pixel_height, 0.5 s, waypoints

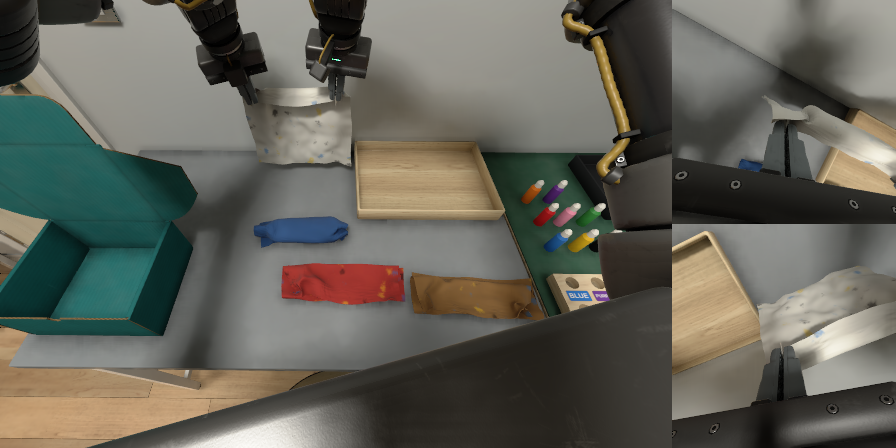R 0 329 569, -5 95 32, -99 -9 14, 2. L -183 337 568, 5 95 32, 97 -13 23, 2. Base. Head -14 55. Camera 594, 0 82 57, 100 0 0

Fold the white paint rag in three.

R335115238490501499501 L251121224490500501501 B500500500
